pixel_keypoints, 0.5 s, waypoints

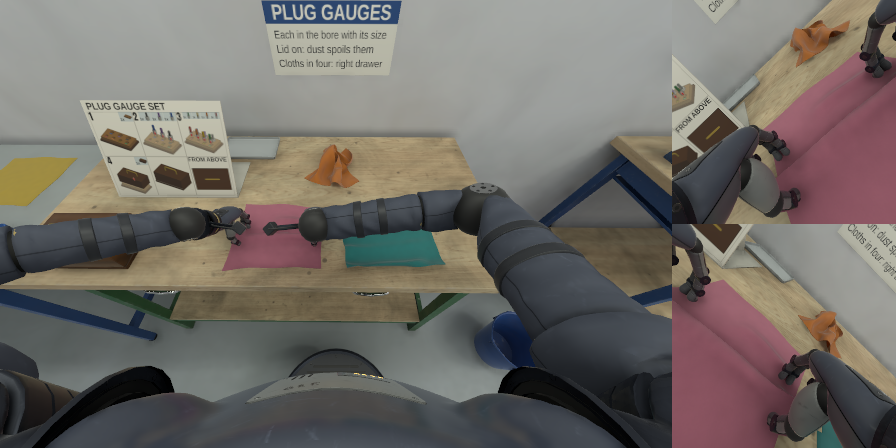R -69 31 690, 0 58 82, -10 -81 57, 48, tips 15 15 124, 23 78 125, 6 78 125, -10 40 66, -21 40 60. L -291 29 692, 0 57 82, -11 81 -57, 47, tips 14 -16 124, 24 -78 125, 6 -78 125, -10 -40 66, -21 -39 60. Base. Head 0 54. Camera 1494, 0 -58 -81

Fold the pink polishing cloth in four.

R473477506477530500476498510t501492501i500504500m500507501r500500500l500500500 L391476507402528500410496511t502508500i500494500m500493501r500500500l500500500 B500500500
